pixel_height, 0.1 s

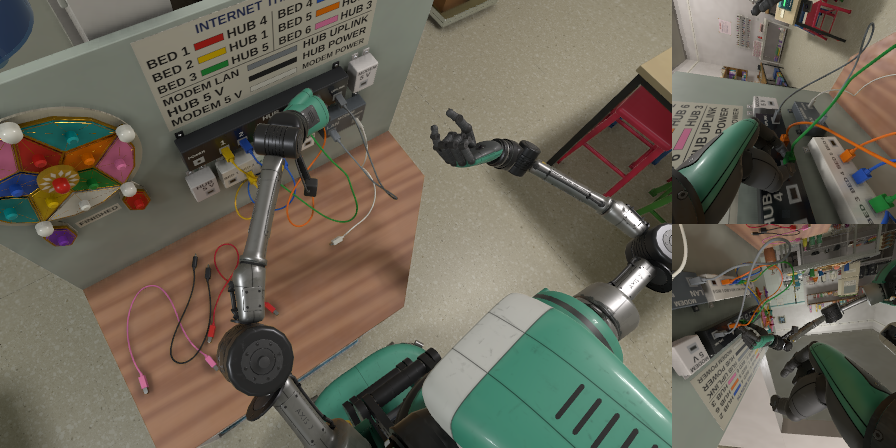R 283 696 526, -66 -62 43, -68 24 -70, 17, tips 15 24 125, 15 70 126, 7 43 74, -10 40 66, -21 39 60. L -7 740 543, -32 78 53, -81 6 -58, 1, tips 17 -36 123, 16 -60 124, 7 -45 62, -11 -43 56, -22 -42 51. Base. Camera 1099, 9 92 39, 100 -9 0

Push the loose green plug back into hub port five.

R441121402500500500499t500500500i500500500m500500500r500499499l500500500 L293117357501499500499t504461478i508539477m500500500r500500500l501500500 B500500500
